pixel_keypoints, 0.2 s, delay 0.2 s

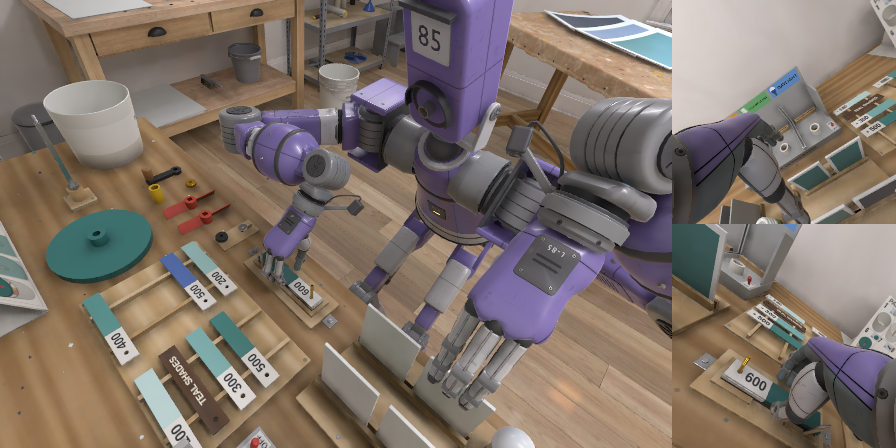R -95 96 732, -8 72 69, -70 45 -55, 31, tips 14 24 125, 24 70 126, 7 70 125, -10 42 56. L 140 116 370, -7 70 71, 69 -48 54, 96, tips 15 12 123, 21 -106 124, 4 -106 125, -13 -107 122. Base. Camera 632, 7 -71 -71

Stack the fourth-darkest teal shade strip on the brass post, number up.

R437507400451563416427587408t501499500i500500500m500500500r500498509 L685558500 B500500500
